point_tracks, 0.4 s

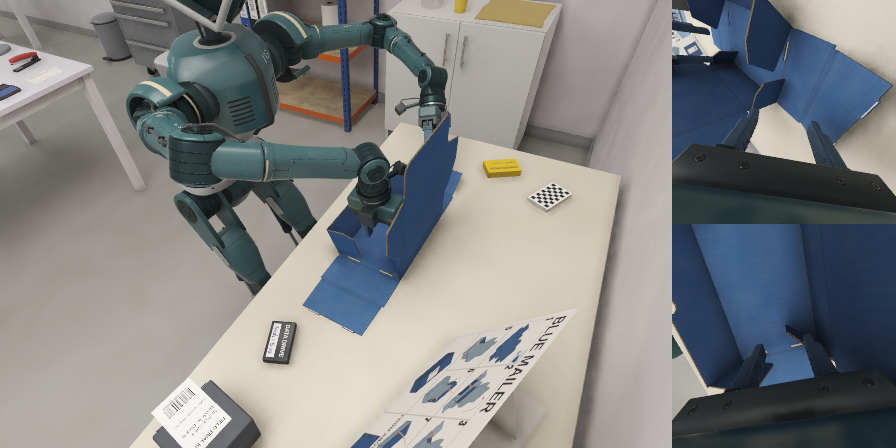R 101 24 926, 19 65 73, 84 28 -46, 53. L 252 -174 1096, -1 100 -2, 44 2 90, 68. Base. Camera 762, -6 -70 -71
0: (374.2, 196.0, 0.838)
1: (366.1, 229.3, 0.943)
2: (395.6, 239.1, 0.909)
10: (431.5, 110.8, 1.098)
11: (435.2, 159.1, 1.135)
12: (427.4, 153.7, 1.057)
base: (0.000, 0.000, 0.000)

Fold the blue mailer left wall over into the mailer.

0: (374.8, 200.6, 0.846)
1: (365.1, 232.3, 0.952)
2: (394.3, 242.6, 0.920)
10: (412.0, 126.6, 1.033)
11: (424.7, 171.2, 1.091)
12: (413.7, 177.6, 1.031)
